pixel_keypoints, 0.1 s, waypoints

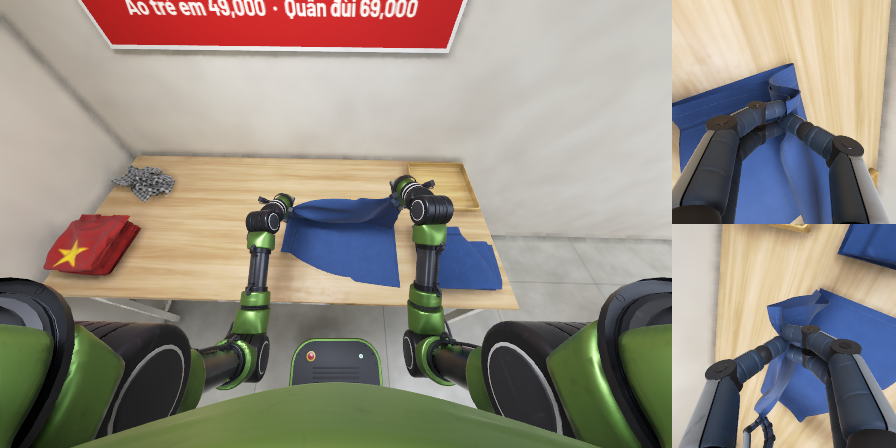R 202 -91 762, 1 3 100, 37 93 -3, 0, tips 0 -5 141, 12 7 144, -12 6 144. L -184 -53 885, 0 7 100, 39 -92 7, 0, tips 0 6 141, 12 -7 144, -12 -6 144. Base. Head 0 57. Camera 1649, 0 -54 -84

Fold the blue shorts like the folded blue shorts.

R569467519557470516559478516t500521488i500483491m500482491 L445479501454481501452488501t500480488i500518491m500516492 B500500500 E499500
